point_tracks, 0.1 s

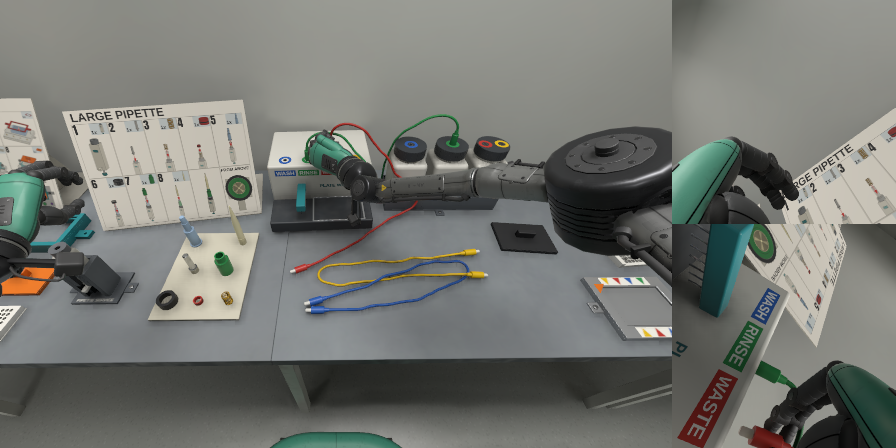R -16 -197 687, 11 -65 75, -99 -16 1, 8, tips 15 32 125, 25 55 127, 7 55 126, -10 43 56, -22 41 51. L -452 -54 476, -17 -20 97, 11 97 22, 23, tips 15 -28 124, 24 -65 125, 7 -66 125, -10 -41 66, -22 -40 59. Base. Head 0 43. Camera 565, 0 -68 -73
0: (321.4, 167.6, 0.597)
1: (334.2, 144.4, 0.687)
2: (323.1, 142.6, 0.687)
3: (0.015, 0.032, 0.125)
4: (0.025, 0.055, 0.127)
5: (0.007, 0.055, 0.126)
6: (-0.010, 0.043, 0.056)
7: (-0.022, 0.041, 0.051)
10: (2.7, 199.8, 0.360)
11: (75.7, 203.7, 0.481)
12: (67.7, 179.0, 0.471)
13: (0.015, -0.028, 0.124)
14: (0.024, -0.065, 0.125)
15: (0.007, -0.066, 0.125)
16: (-0.010, -0.041, 0.066)
17: (-0.022, -0.040, 0.059)
base: (0.000, 0.000, 0.000)
head: (0.001, 0.756)

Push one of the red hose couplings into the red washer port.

0: (321.6, 167.7, 0.597)
1: (332.8, 144.2, 0.687)
2: (324.8, 142.9, 0.687)
3: (0.017, 0.053, 0.118)
4: (0.021, 0.043, 0.122)
5: (0.006, 0.045, 0.121)
6: (-0.010, 0.044, 0.056)
7: (-0.021, 0.041, 0.052)
10: (2.3, 199.9, 0.360)
11: (75.5, 203.8, 0.480)
12: (67.4, 178.9, 0.471)
14: (0.024, -0.065, 0.126)
17: (-0.021, -0.039, 0.059)
